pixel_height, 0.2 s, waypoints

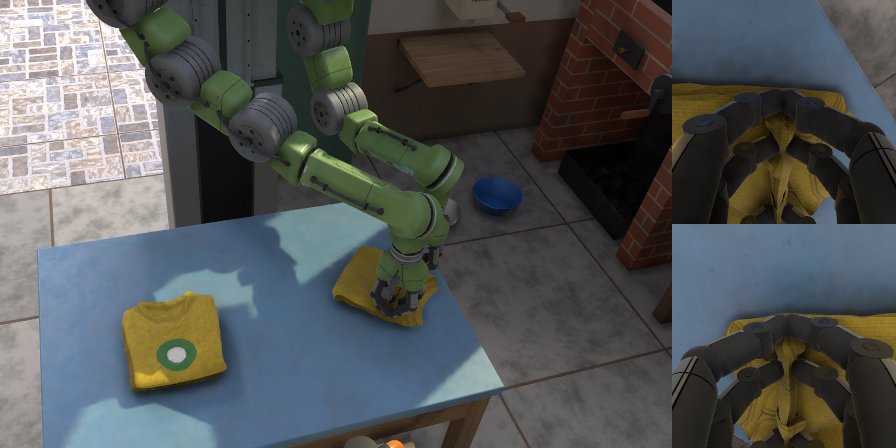R 206 1059 901, 1 100 3, -91 0 41, 0, tips 19 -2 146, 18 7 146, -18 12 147, -18 -7 147. L 255 1059 1012, -1 100 -3, 92 0 -40, 0, tips 19 3 147, 18 -6 148, -18 -10 147, -18 8 147. Base. Camera 1096, 6 68 73, 100 -8 0

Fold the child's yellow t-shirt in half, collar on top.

R394305036500500500500t500524483i500464474m500460473r500539471 L415265036500500500501t500473481i500541469m500541471r500461472 B500500500
